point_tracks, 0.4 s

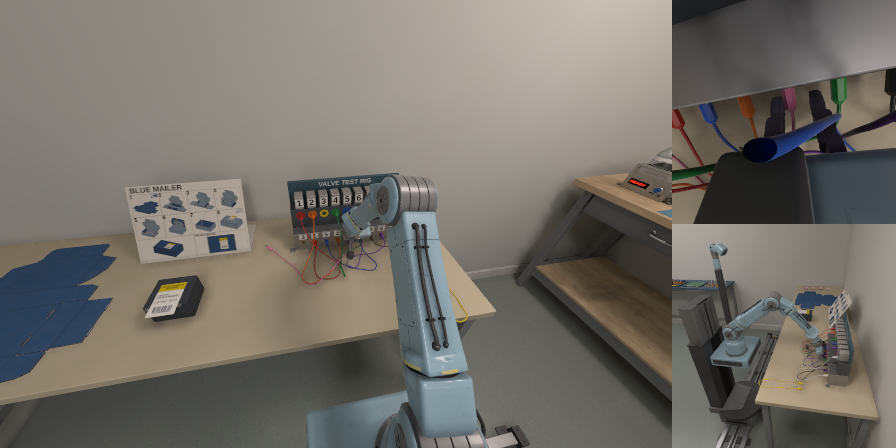R 52 65 940, -9 40 91, 99 -10 14, 26. Base. Camera 672, 0 -79 -61
0: (351.7, 227.7, 0.830)
1: (342.0, 239.1, 0.937)
2: (352.6, 237.9, 0.943)
base: (0.000, 0.000, 0.000)

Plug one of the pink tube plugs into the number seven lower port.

0: (353.7, 215.3, 0.777)
1: (342.6, 229.1, 0.882)
2: (353.8, 227.6, 0.890)
